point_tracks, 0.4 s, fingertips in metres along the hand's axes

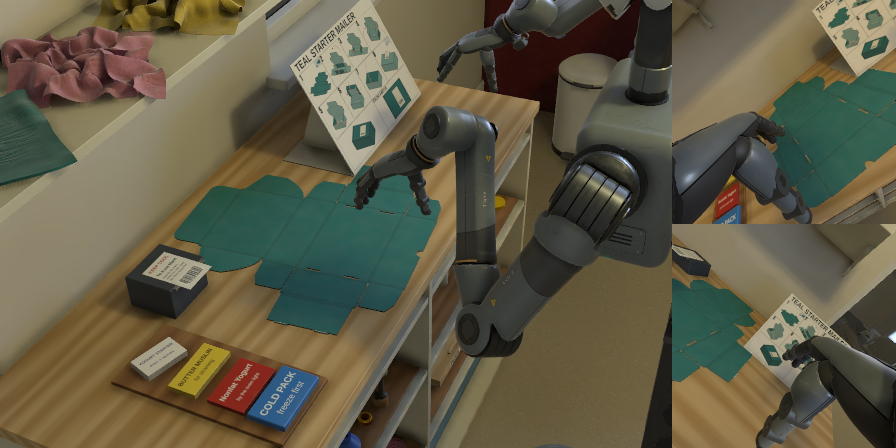R 294 -321 2112, -8 77 63, -95 -26 19, 96, tips 17 -13 122, 29 106 123, 6 107 125, -18 107 121. L 113 -42 1781, 5 80 60, 89 23 -38, 96, tips 17 13 122, 29 -106 123, 6 -107 125, -18 -107 121. Base. Camera 1248, -5 -80 -60
0: (476.3, 31.1, 2.036)
1: (492.0, 85.5, 2.101)
2: (441.6, 73.5, 2.123)
3 thumb: (0.017, -0.013, 0.122)
4 index: (0.029, 0.106, 0.123)
5 middle: (0.006, 0.107, 0.125)
6 ring: (-0.018, 0.107, 0.121)
10: (394.5, 146.6, 1.710)
11: (423.8, 207.6, 1.759)
12: (367.3, 193.9, 1.804)
13 thumb: (0.017, 0.013, 0.122)
14 index: (0.029, -0.106, 0.123)
15 middle: (0.006, -0.107, 0.125)
16 ring: (-0.018, -0.107, 0.121)
base: (0.000, 0.000, 0.000)

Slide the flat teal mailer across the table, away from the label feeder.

0: (455.5, 39.3, 2.031)
1: (462.8, 93.3, 2.108)
2: (413.6, 76.5, 2.110)
10: (394.3, 146.9, 1.710)
11: (423.7, 207.8, 1.759)
12: (367.2, 194.1, 1.804)
